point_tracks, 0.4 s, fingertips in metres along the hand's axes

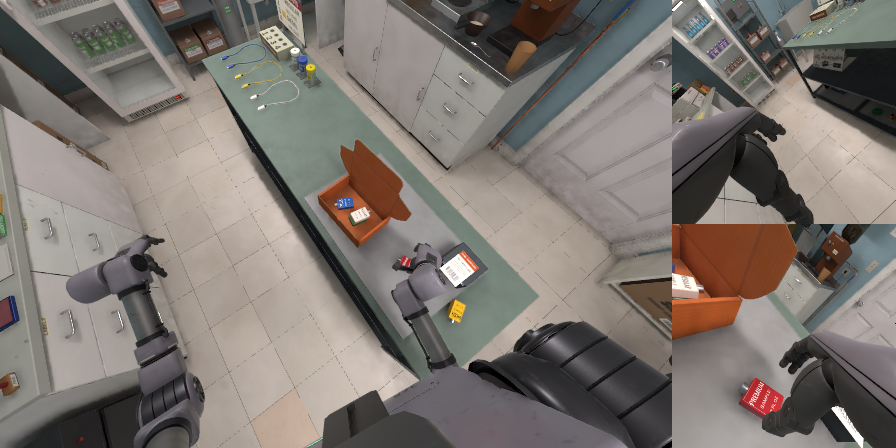R 274 129 786, -1 36 93, 52 -80 31, 66, tips 15 6 124, 24 87 125, 5 87 125, -11 40 66, -27 37 59. L -566 108 722, 0 36 93, 41 85 -33, 96, tips 15 12 123, 26 -105 124, 5 -106 125, -16 -106 122, -40 -102 103. Base. Camera 869, 0 -36 -93
0: (426.3, 251.4, 0.674)
1: (407.9, 270.2, 0.772)
2: (417.9, 249.5, 0.799)
3 thumb: (0.015, 0.006, 0.124)
4 index: (0.024, 0.087, 0.125)
5 middle: (0.005, 0.087, 0.125)
6 ring: (-0.011, 0.040, 0.066)
7 little: (-0.027, 0.037, 0.059)
10: (127.4, 246.6, 0.611)
11: (162.4, 273.0, 0.703)
12: (156.8, 240.7, 0.742)
13 thumb: (0.015, 0.012, 0.123)
14 index: (0.026, -0.105, 0.124)
15 middle: (0.005, -0.106, 0.125)
16 ring: (-0.016, -0.106, 0.122)
17 little: (-0.040, -0.102, 0.103)
base: (0.000, 0.000, 0.000)

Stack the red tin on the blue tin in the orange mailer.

0: (424.8, 253.3, 0.688)
1: (407.0, 271.5, 0.787)
2: (417.3, 251.2, 0.813)
10: (127.5, 246.6, 0.611)
11: (162.5, 273.0, 0.703)
12: (156.9, 240.7, 0.742)
